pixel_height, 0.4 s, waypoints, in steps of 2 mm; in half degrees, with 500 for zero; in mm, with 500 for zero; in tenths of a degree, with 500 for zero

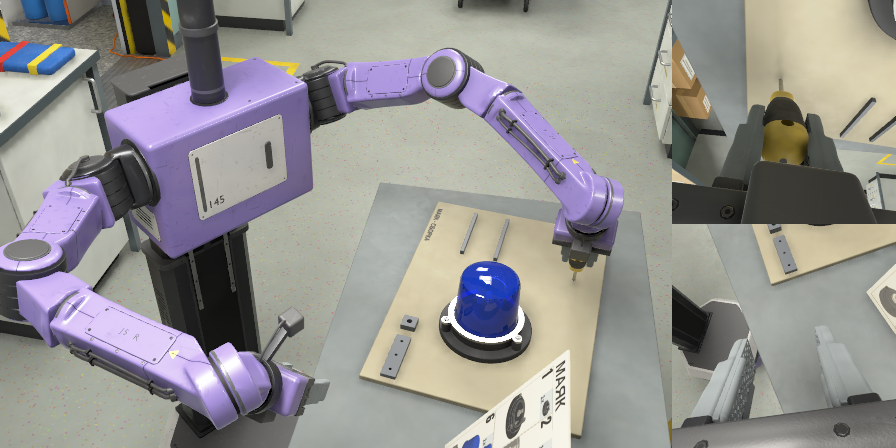R -69 783 660, 36 71 61, 86 0 -50, 50. L 409 857 1000, 17 89 43, -93 0 37, 32. Base. Camera 1864, -2 61 79, 100 3 0

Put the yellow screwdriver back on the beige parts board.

R301381541 L567306466468500512496 B500500500
